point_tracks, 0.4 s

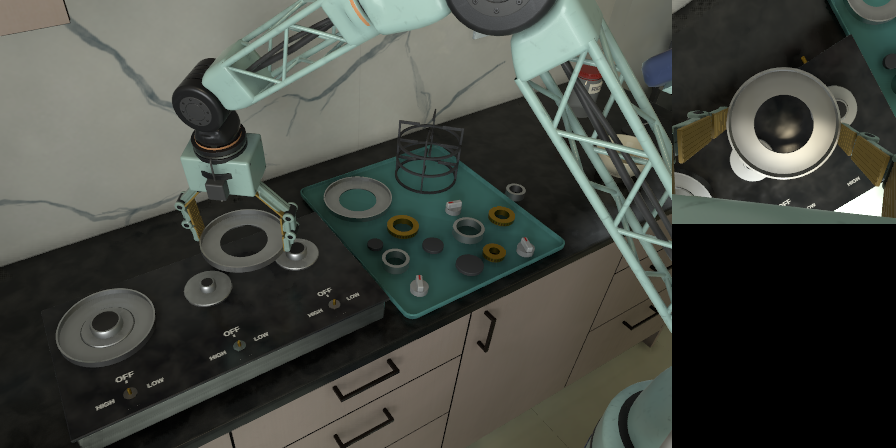R -181 30 1121, 4 67 74, 98 11 -15, 169. Camera 1737, -1 -76 -65
0: (232.3, 195.2, 1.032)
1: (197.5, 233.3, 1.135)
2: (289.3, 243.7, 1.107)

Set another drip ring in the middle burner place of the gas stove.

0: (194.7, 226.1, 0.986)
1: (163.0, 263.3, 1.087)
2: (254.3, 275.0, 1.061)
